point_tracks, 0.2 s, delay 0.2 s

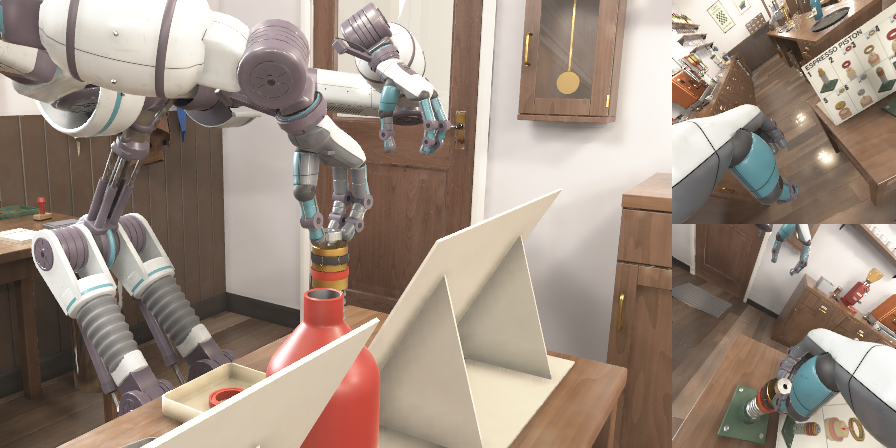R -9 7 919, -1 98 21, 70 -15 70, 22, tips 22 36 153, 33 78 154, 9 79 154. L 142 -157 1295, -1 98 20, -83 -12 54, 60, tips 21 -18 154, 30 -98 155, 6 -98 154. Base. Camera 408, 1 -98 -20
0: (329.2, 141.7, 0.894)
1: (317.9, 230.1, 0.905)
2: (339.2, 225.5, 0.934)
3: (0.022, 0.036, 0.153)
4: (0.033, 0.078, 0.154)
5: (0.009, 0.079, 0.154)
10: (409.6, 80.8, 1.270)
11: (389.5, 141.9, 1.316)
12: (425.6, 144.3, 1.273)
13: (0.021, -0.018, 0.154)
14: (0.030, -0.098, 0.155)
15: (0.006, -0.098, 0.154)
base: (0.000, 0.000, 0.000)

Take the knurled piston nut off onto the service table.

0: (328.8, 141.5, 0.894)
1: (327.3, 229.6, 0.907)
2: (329.6, 225.6, 0.932)
3: (0.024, 0.066, 0.142)
4: (0.031, 0.063, 0.149)
5: (0.008, 0.063, 0.147)
10: (409.5, 80.8, 1.270)
11: (389.4, 141.9, 1.316)
12: (425.5, 144.3, 1.273)
15: (0.006, -0.098, 0.155)
